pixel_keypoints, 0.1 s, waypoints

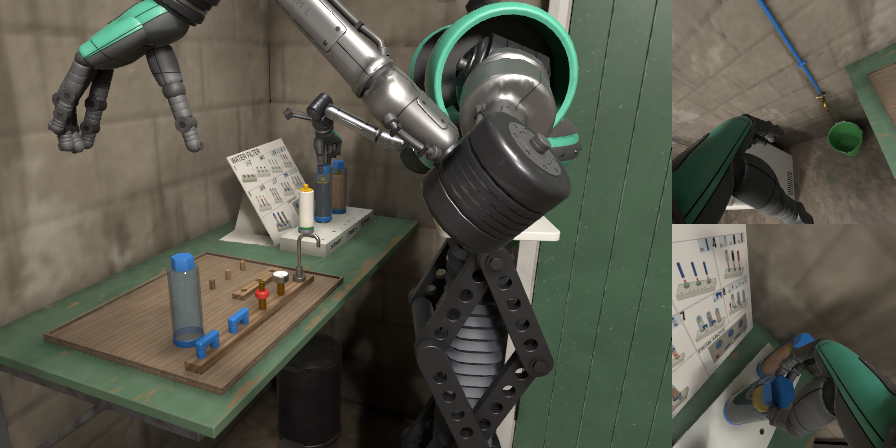R -41 -182 1641, -2 95 31, 23 -30 93, 35, tips 15 22 124, 24 71 126, 6 72 126, -9 42 56, -22 42 51. L -204 -87 535, -1 95 30, 100 3 -7, 96, tips 15 12 123, 21 -106 124, 4 -106 125, -13 -107 122, -28 -104 102. Base. Camera 542, 1 -95 -30

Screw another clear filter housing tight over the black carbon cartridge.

R487356500485416497487410503t500498500i500501500m500501500r500499500l500500500 L289186500 B500500500
